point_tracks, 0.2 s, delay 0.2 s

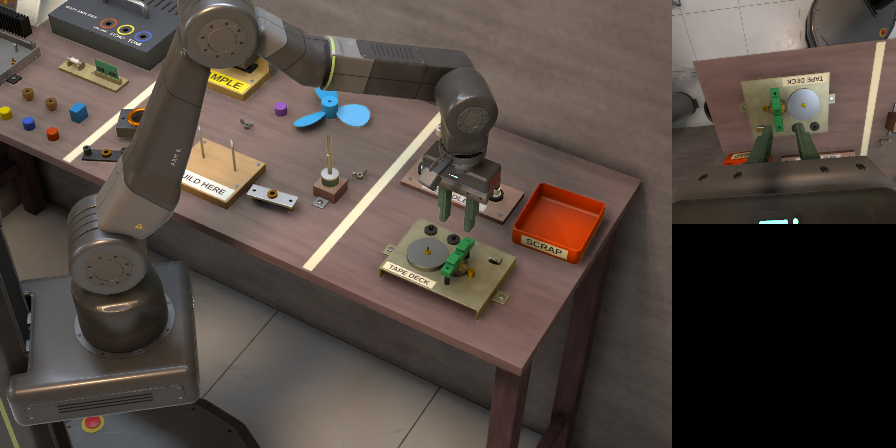R 188 -10 1738, 2 71 70, -84 -37 40, 32. Base. Camera 1341, -2 -71 -70
0: (461.0, 158.7, 1.654)
1: (471.1, 223.0, 1.728)
2: (441.6, 210.7, 1.748)
base: (0.000, 0.000, 0.000)

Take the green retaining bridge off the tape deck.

0: (467.6, 173.5, 1.660)
1: (477.8, 237.1, 1.734)
2: (448.0, 225.1, 1.754)
